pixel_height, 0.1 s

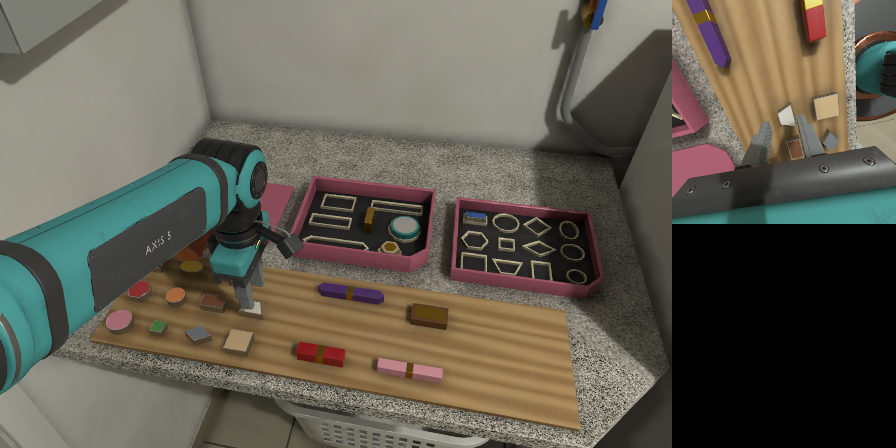R -144 618 526, 1 100 0, -24 0 -97, 35. Camera 678, -2 68 74, 100 2 0

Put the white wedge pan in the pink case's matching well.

R248292057500497502500
